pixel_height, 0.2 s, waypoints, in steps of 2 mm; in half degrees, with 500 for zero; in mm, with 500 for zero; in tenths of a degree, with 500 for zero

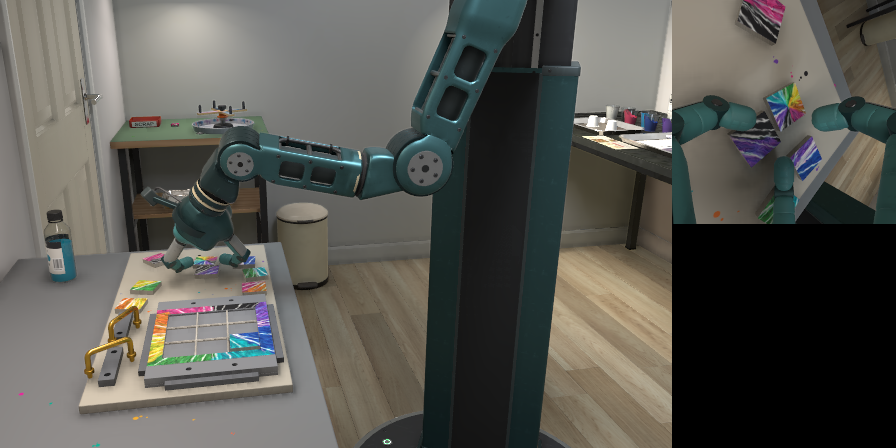R -225 399 1034, -14 75 64, 77 -33 55, 50, tips 0 -33 139, 29 17 138, -29 17 138. Base. Camera 1150, 0 32 95, 100 1 0

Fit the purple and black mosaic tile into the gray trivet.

R205260369500500500501t500499500i501500500m500500500 B500500500
